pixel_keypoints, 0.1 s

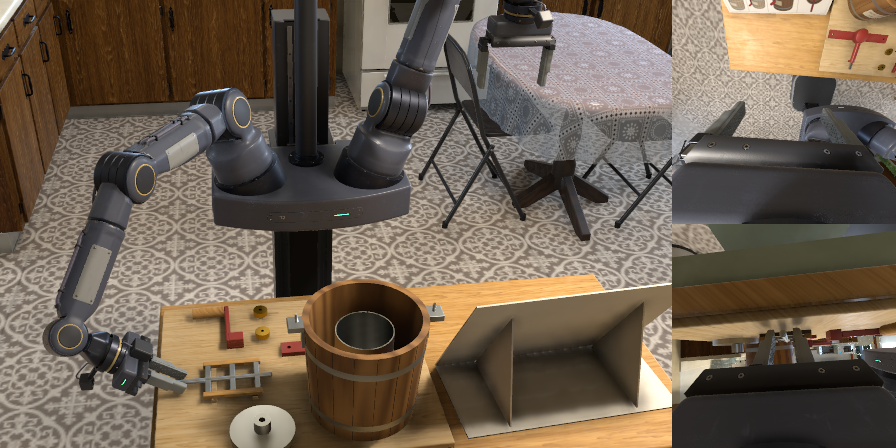R -294 293 1445, 81 42 41, -14 -53 84, 25. L 337 -275 1479, -2 85 53, -99 6 -13, 110. Base. Camera 1045, 2 -85 -53

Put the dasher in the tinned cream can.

R284698500343738507344725494 L682192500 B500500500
